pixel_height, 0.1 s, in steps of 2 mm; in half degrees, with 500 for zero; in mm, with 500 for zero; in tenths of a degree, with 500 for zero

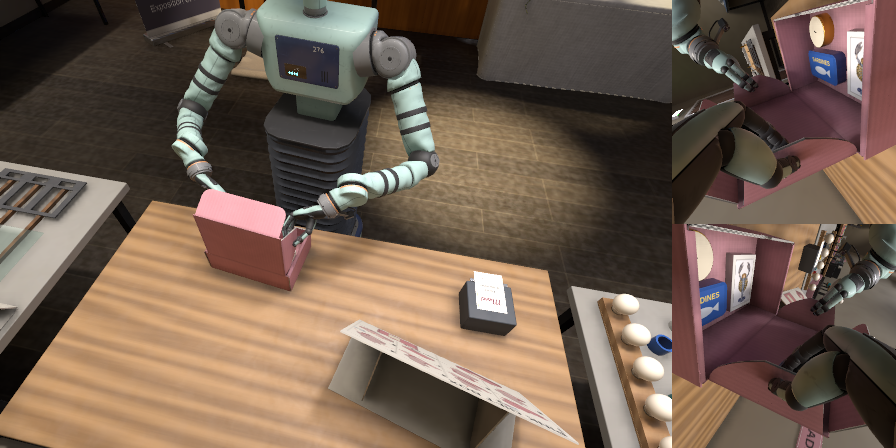R -310 741 603, -18 52 -84, 98 0 -21, 0, tips 13 37 102, 15 47 104, 3 47 104. L -83 741 528, -35 52 -78, 91 0 -41, 0, tips 13 -35 102, 15 -45 103, 4 -47 103. Base. Camera 1689, 3 78 62, 100 -4 0

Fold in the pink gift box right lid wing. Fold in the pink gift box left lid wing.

R215219473493508502500t503518490i502485493m500496498 L286240474493492502500t502483492i502514493m500504498 B500500500
